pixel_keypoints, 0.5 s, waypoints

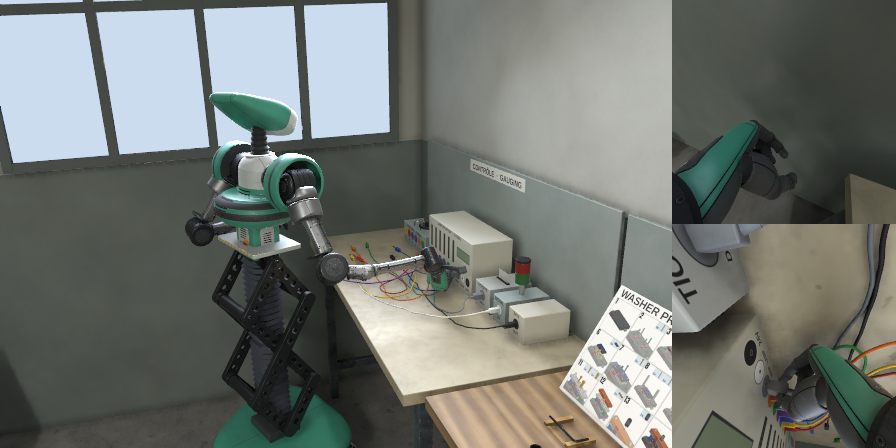R 411 181 2012, 51 -18 84, -10 96 27, 3, tips 10 35 123, 16 61 125, 7 45 62, -10 43 55, -22 42 51. L -239 11 2505, 42 61 67, 78 13 -61, 13, tips 15 -27 125, 15 -66 125, 6 -43 74, -10 -40 66, -22 -39 60. Base. Camera 850, -5 -95 -30

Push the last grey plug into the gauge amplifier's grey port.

R602586501614570501613575500t510535483i508464481m500500501r500500500l500500500 L433477501448503502444502499t500500500i500500500m500500500r500500500l500500500 B500500500
